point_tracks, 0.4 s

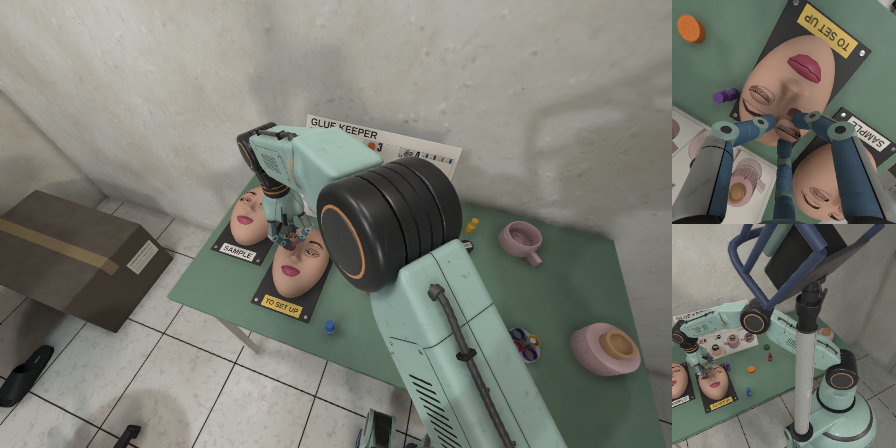R -106 29 706, 11 68 72, -95 -14 28, 24, tips 0 -19 147, 18 9 147, -18 11 146. Base. Camera 707, 0 -58 -82
0: (280.5, 199.1, 0.619)
1: (300.7, 236.1, 0.699)
2: (284.8, 233.5, 0.712)
3: (0.000, -0.019, 0.147)
4: (0.018, 0.009, 0.147)
5: (-0.018, 0.011, 0.146)
base: (0.000, 0.000, 0.000)

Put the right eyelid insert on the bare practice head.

0: (274.4, 204.5, 0.630)
1: (292.9, 239.8, 0.712)
2: (282.0, 239.1, 0.719)
3: (0.000, -0.013, 0.144)
4: (0.009, 0.005, 0.143)
5: (-0.012, 0.008, 0.143)
